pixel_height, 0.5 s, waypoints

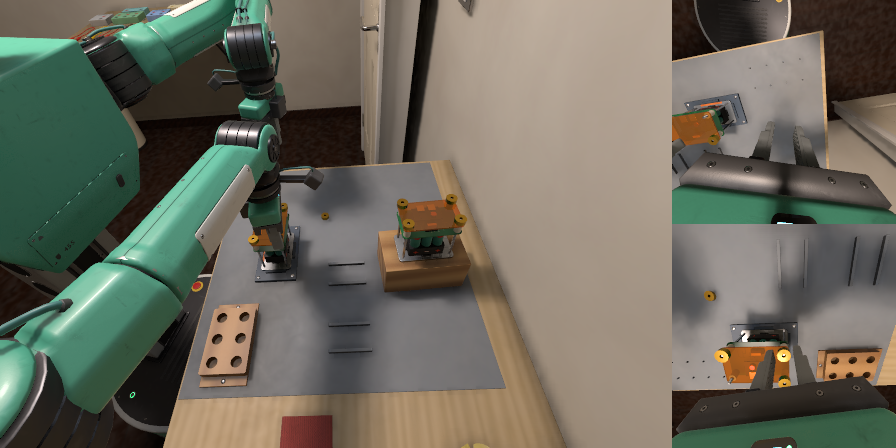R -146 474 391, 0 100 0, 16 0 -99, 27. L -175 422 628, 0 100 0, 33 0 94, 28. Base. Camera 592, -5 75 66, 100 7 0

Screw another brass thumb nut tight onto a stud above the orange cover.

R276235118500374500500 L272142170 B500500500
